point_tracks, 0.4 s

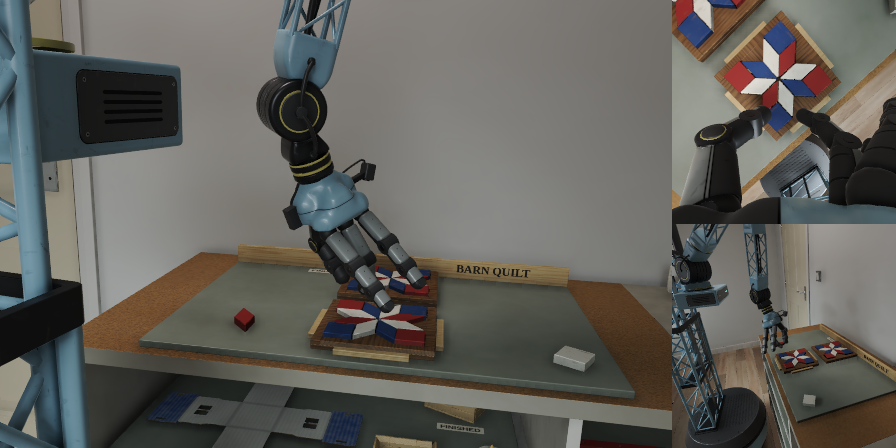R 24 81 899, 31 86 41, 56 18 -81, 33, tips 0 -29 176, 30 125 157, 0 27 178, -30 125 157. Camera 391, 2 -98 -21
0: (326.2, 207.8, 0.849)
1: (340.6, 270.8, 0.920)
2: (360.6, 279.6, 0.877)
3: (0.000, -0.029, 0.176)
4: (0.030, 0.125, 0.157)
5: (0.000, 0.027, 0.178)
6: (-0.030, 0.125, 0.157)

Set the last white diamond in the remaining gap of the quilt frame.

0: (326.2, 207.8, 0.849)
1: (340.5, 270.8, 0.920)
2: (360.7, 279.7, 0.877)
6: (-0.030, 0.124, 0.158)
